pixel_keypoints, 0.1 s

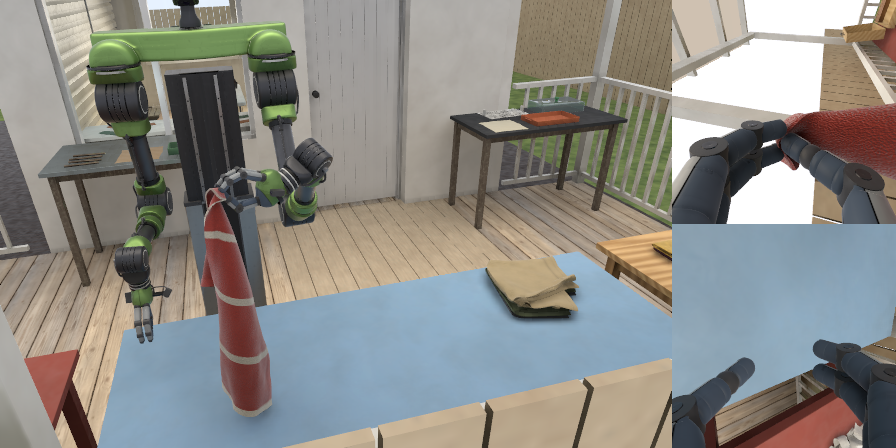R -550 325 1416, 15 99 -4, 20 -7 -98, 50, tips 0 -34 146, 12 33 147, -12 32 147. L -249 -74 1064, -82 9 -57, -14 93 34, 0, tips 0 6 142, 12 -6 144, -12 -6 144. Base. Camera 1857, -4 -89 -45

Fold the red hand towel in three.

R307603500315661503310666497t500500500i500500500m500500500 L435445500386457501387440499t500483490i500514493m500514493 B500500500
